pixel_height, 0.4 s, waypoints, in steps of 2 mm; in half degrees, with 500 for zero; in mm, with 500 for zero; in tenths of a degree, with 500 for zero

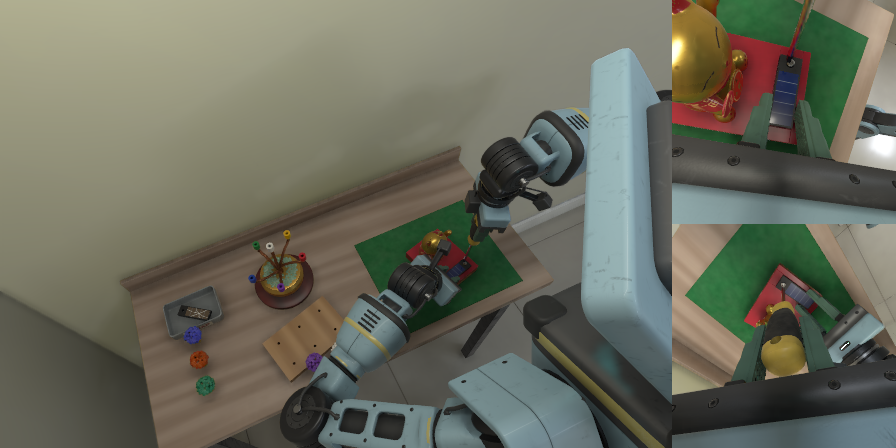R 245 789 472, -4 100 1, -7 0 -100, 33. L 203 943 437, 53 73 43, 61 2 -79, 25. Base. Camera 1769, -6 84 53, 100 7 0

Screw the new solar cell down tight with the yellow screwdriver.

R478228490501398500482 L448275413500500500494
